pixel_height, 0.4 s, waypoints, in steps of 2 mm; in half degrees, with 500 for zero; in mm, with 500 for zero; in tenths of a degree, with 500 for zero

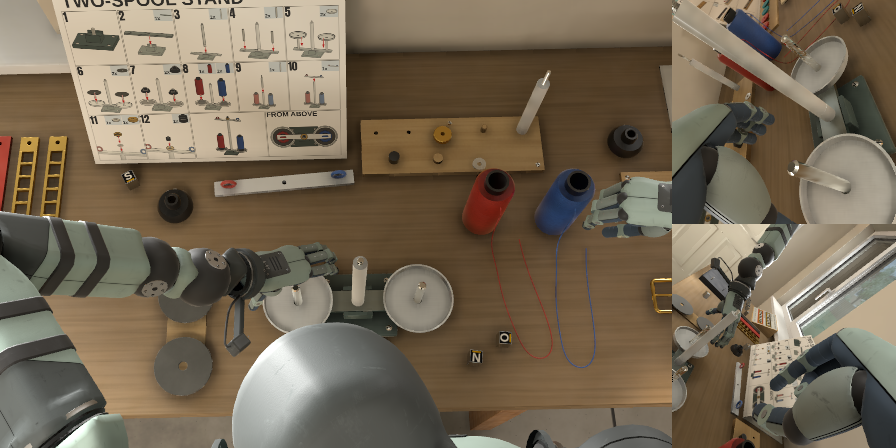R 306 863 312, -42 90 7, -89 -43 17, 7, tips 13 25 104, 13 53 106, 6 36 62, -9 33 55. L -70 1060 294, 5 100 2, -90 5 -44, 81, tips 13 23 96, 18 -101 96, 3 -102 97, -11 -102 95. Base. Camera 1935, -1 94 35, 100 1 0

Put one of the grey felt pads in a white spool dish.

R599226536500500500501t500500500i500500500m500501499r500500500 L211282427500535503500t500498502i500503502m500501501r500504502 B500500500
